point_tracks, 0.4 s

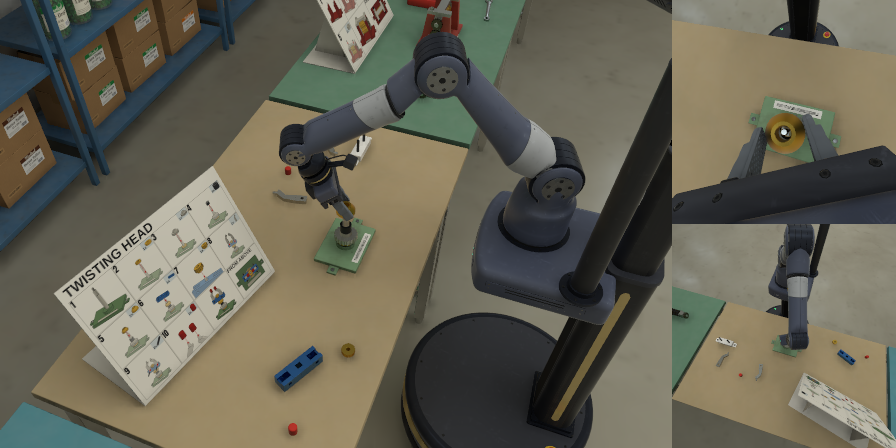R 22 -40 1430, 47 56 68, 14 72 -68, 46. Base. Camera 1152, 0 -69 -73
0: (319.5, 174.4, 1.348)
1: (342.5, 196.2, 1.453)
2: (346.8, 215.9, 1.408)
base: (0.000, 0.000, 0.000)

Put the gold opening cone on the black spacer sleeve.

0: (320.2, 186.1, 1.373)
1: (343.0, 208.2, 1.474)
2: (346.6, 224.9, 1.436)
